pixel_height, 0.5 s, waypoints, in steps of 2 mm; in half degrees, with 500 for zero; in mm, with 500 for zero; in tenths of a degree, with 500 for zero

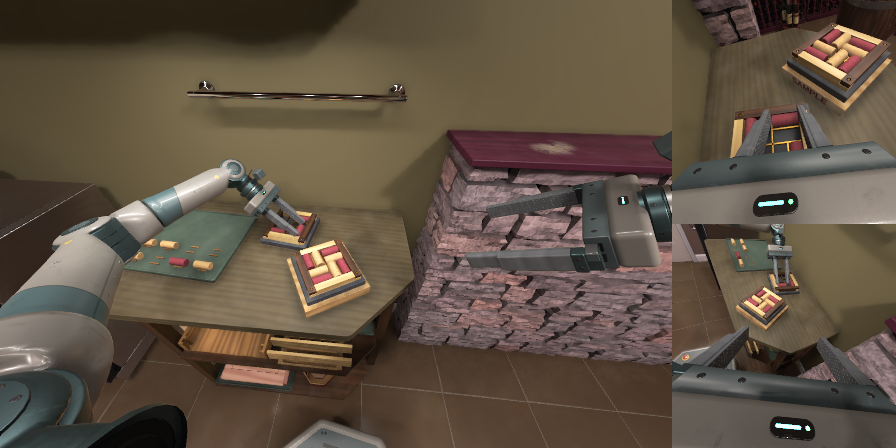R 263 269 283, -58 65 50, 60 -8 80, 128. L -130 505 566, 72 67 -18, -24 0 -97, 50. Base. Camera 1366, 0 66 75, 100 0 0

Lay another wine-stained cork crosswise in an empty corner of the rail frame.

R486232549 L297226430500500500515 B500500500
